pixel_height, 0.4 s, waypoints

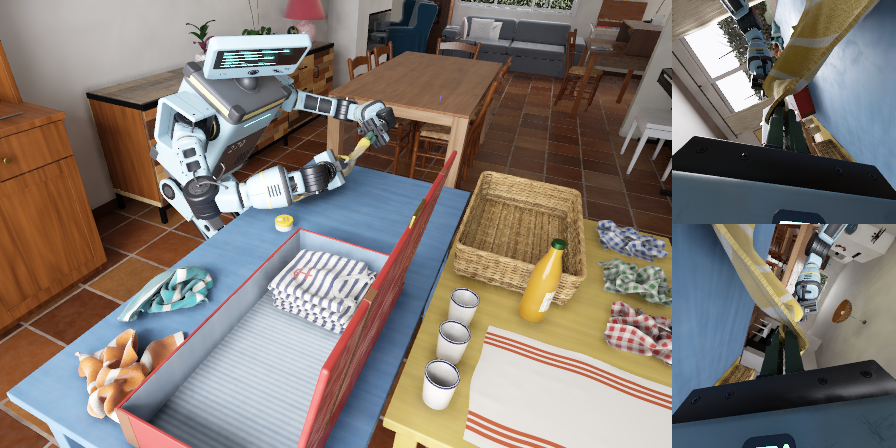R 46 563 1245, 41 17 90, -45 -81 37, 5. L 131 562 1421, -43 17 -88, 58 81 -12, 4. Base. Camera 740, 2 54 84, 100 -4 0

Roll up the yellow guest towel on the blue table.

R341160184515506532495 L364141184516494531496 B500500500
